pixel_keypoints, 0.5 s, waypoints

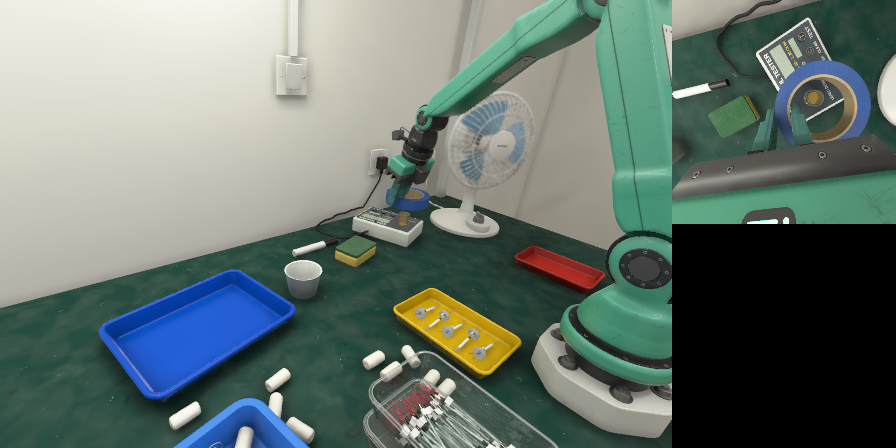R 153 -65 850, -23 73 64, 78 -25 57, 19. Camera 409, 6 -91 -41

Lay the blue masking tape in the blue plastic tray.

R535419342511490348516485343
